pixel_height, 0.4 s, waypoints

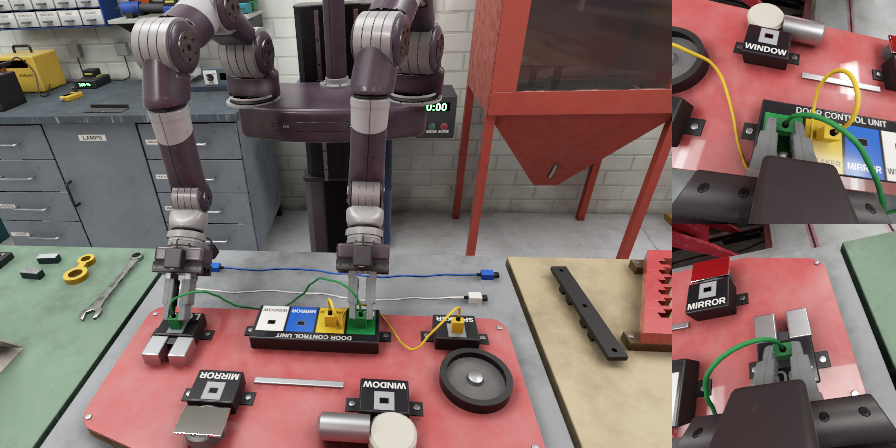R -317 543 589, -8 70 -71, -99 -1 10, 19. L 21 544 576, -8 70 -71, -99 0 11, 19. Base. Camera 618, -2 52 85, 100 5 0

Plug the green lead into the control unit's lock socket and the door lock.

R176312075500500500513 L360311074500500500513
